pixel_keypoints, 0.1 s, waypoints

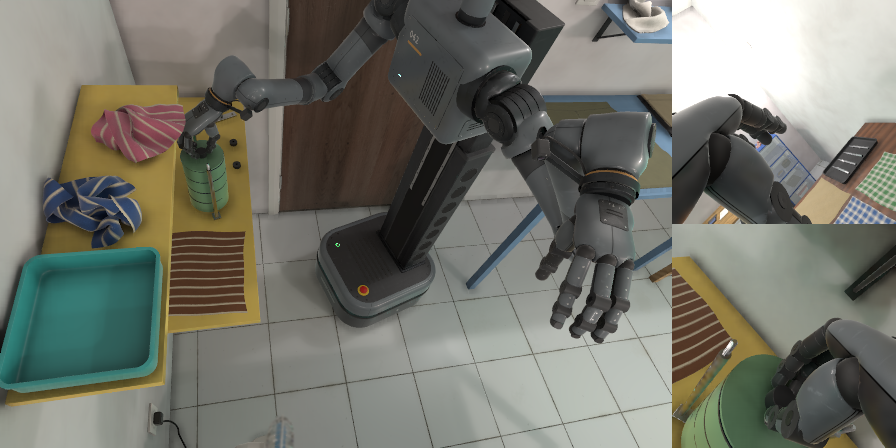R -347 -190 1067, -14 56 81, -88 30 -36, 17, tips 17 31 123, 25 64 124, 6 65 124, -14 59 121. L 284 91 531, -28 86 42, 20 -38 90, 96, tips 17 13 122, 29 -106 123, 6 -107 125, -18 -107 121. Base. Camera 1026, 14 -56 -82

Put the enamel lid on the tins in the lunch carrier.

R360337501375387503358393500t500499500i500501500m500501500r500502500 L767483499704571499731643499 B500500500
